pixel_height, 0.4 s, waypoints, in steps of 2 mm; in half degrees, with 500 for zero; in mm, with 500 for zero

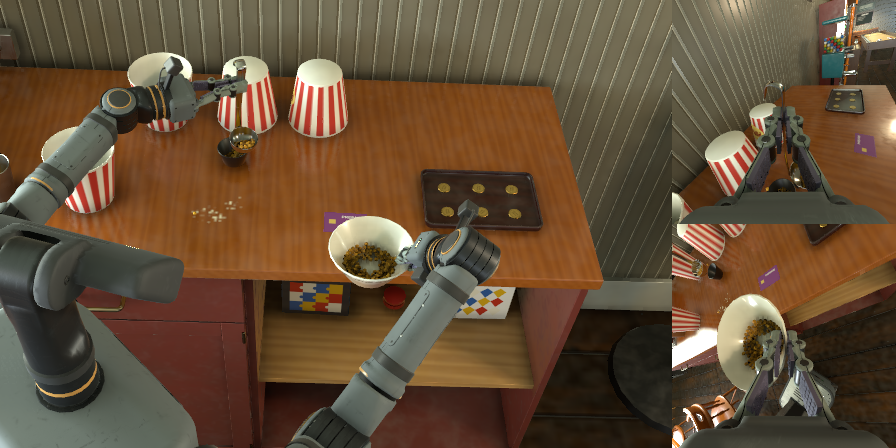R 166 1033 861, -25 77 59, 82 50 -30, 6. L -144 990 1249, 89 6 46, 44 16 -88, 2. Camera 2125, 3 74 67, 100 -4 0

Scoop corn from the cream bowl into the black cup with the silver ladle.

R408259547500500501494 L218077552496481501498
